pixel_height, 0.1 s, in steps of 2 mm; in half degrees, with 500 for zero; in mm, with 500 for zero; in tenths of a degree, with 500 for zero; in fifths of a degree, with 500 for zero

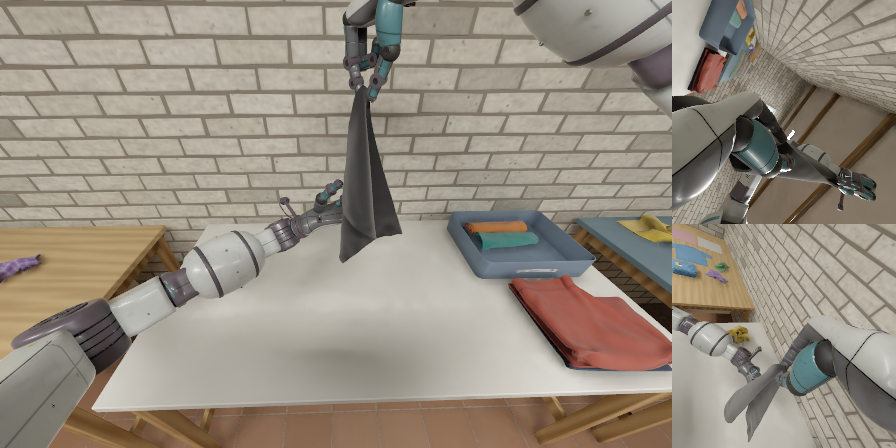R 54 72 477, -4 100 0, -72 -3 69, 0, tips 22 48 152, 25 70 154, 9 56 81. L 25 288 513, 35 -88 -31, -93 -28 -24, 13, tips 21 -35 153, 23 -81 155, 9 -54 93. Base. Head 0 38. Camera 1501, 0 62 79, 100 0 0

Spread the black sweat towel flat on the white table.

R366088715t500502499i500498499m500500500 L345186607t500500500i500500500 B500500500
